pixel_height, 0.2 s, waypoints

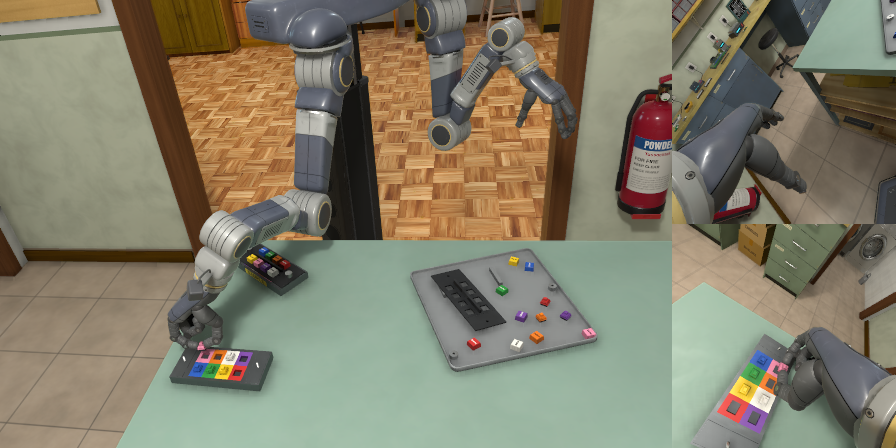R -335 739 744, 12 98 -18, -98 15 15, 4, tips 17 33 106, 18 59 108, 6 45 63, -10 43 56, -22 42 51. L 419 637 1274, 0 100 0, -73 0 69, 96, tips 15 12 123, 21 -106 124, 4 -106 125, -13 -107 122, -28 -104 102. Base. Camera 775, -7 55 83, 99 12 0

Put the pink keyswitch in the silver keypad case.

R203348034500503500496t500505497i501493497m500500501r500500500l501500501 L541127138500500500500 B500500500
